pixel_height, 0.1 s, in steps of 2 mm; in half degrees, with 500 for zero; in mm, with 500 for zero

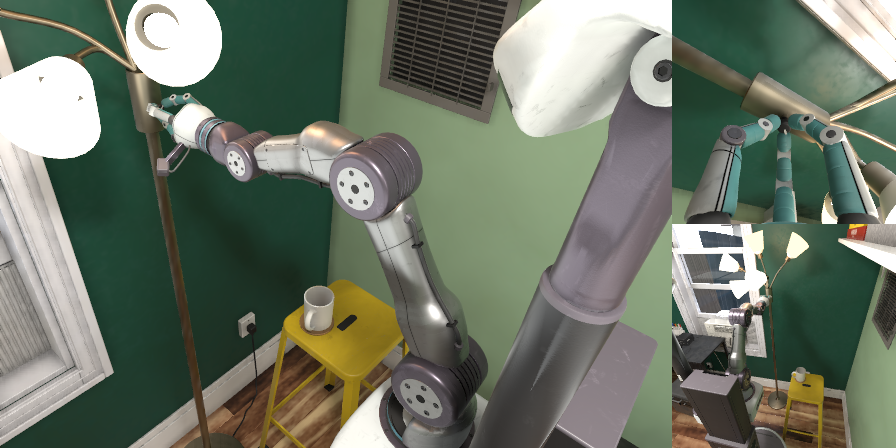R -280 354 793, -77 0 63, -2 -100 -3, 11, tips 0 -11 123, 11 6 123, -12 7 122. Camera 1653, 4 59 81, 100 -6 0

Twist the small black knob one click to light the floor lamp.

R161109649500500500515t500489500i510506500m490506500
